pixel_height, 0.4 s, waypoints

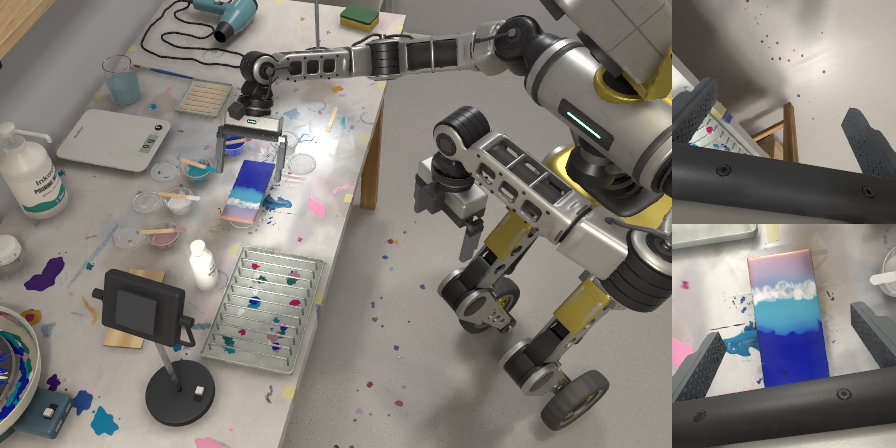R -184 943 916, -14 83 -54, -99 -8 15, 110. L 170 810 655, 0 100 0, 52 0 -85, 110. Camera 1029, 0 77 64, 100 1 0

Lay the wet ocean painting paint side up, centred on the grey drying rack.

R247179065505506490500 L442228219
